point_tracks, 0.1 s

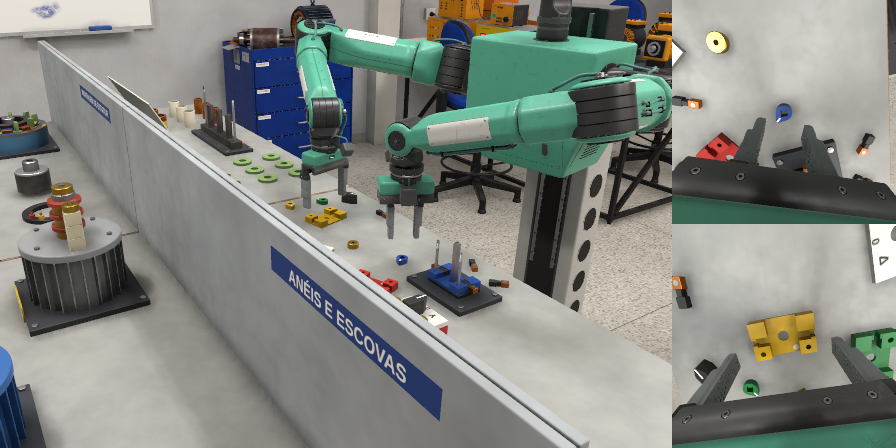R -27 -67 1540, 0 92 40, -70 28 -65, 110. L 142 17 1329, 0 92 40, 100 -2 6, 43. Base. Camera 622, 1 -91 -40
0: (323.8, 148.6, 1.492)
1: (342.3, 189.3, 1.583)
2: (304.6, 202.7, 1.498)
10: (405.0, 177.6, 1.281)
11: (417.1, 230.8, 1.331)
12: (387.5, 231.5, 1.327)
base: (0.000, 0.000, 0.000)

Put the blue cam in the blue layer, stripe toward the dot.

0: (323.9, 148.8, 1.492)
1: (342.3, 189.5, 1.582)
2: (304.6, 202.8, 1.497)
10: (405.2, 182.6, 1.285)
11: (417.0, 235.5, 1.336)
12: (387.4, 236.1, 1.331)
